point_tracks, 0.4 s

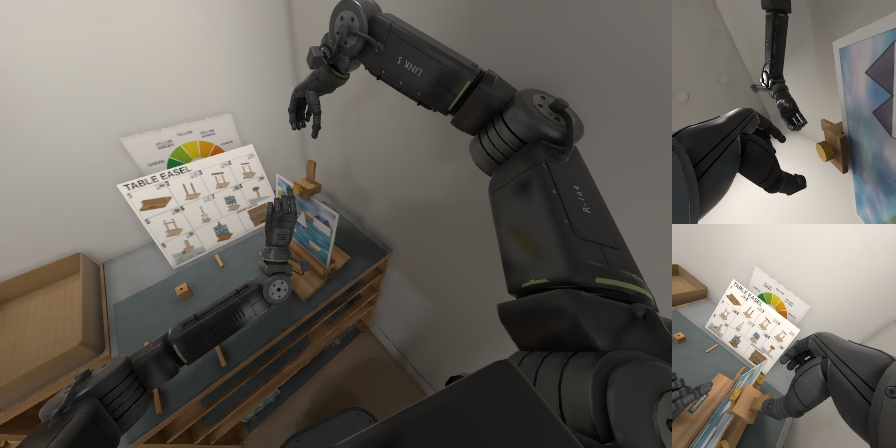R -69 -210 495, -14 80 59, -71 -49 50, 51, tips 13 8 105, 17 71 105, 3 71 105, -10 71 102, -23 73 91. L -121 -59 537, -18 -81 56, -41 58 70, 33, tips 13 -8 105, 12 -70 106, 6 -37 62, -9 -34 55, -18 -33 50. Base. Head -20 45. Camera 649, 0 -70 -71
0: (307.4, 61.6, 0.424)
1: (314.5, 132.6, 0.477)
2: (294.0, 123.5, 0.512)
3: (0.013, 0.008, 0.105)
4: (0.017, 0.071, 0.105)
5: (0.003, 0.071, 0.105)
6: (-0.010, 0.071, 0.102)
7: (-0.023, 0.073, 0.091)
10: (287.5, 240.9, 0.470)
11: (281.6, 205.2, 0.555)
12: (287.3, 190.7, 0.518)
13: (0.013, -0.008, 0.105)
14: (0.012, -0.070, 0.106)
15: (0.006, -0.037, 0.062)
16: (-0.009, -0.034, 0.055)
17: (-0.018, -0.033, 0.050)
base: (0.000, 0.000, 0.000)
head: (-0.357, 0.785)

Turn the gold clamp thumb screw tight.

0: (299.5, 40.1, 0.393)
1: (308.1, 118.5, 0.446)
2: (286.7, 110.0, 0.482)
3: (0.013, 0.007, 0.104)
7: (-0.023, 0.073, 0.092)
10: (251.2, 250.3, 0.404)
11: (250.8, 207.9, 0.489)
12: (254.8, 191.5, 0.452)
14: (0.012, -0.071, 0.106)
17: (-0.018, -0.033, 0.049)
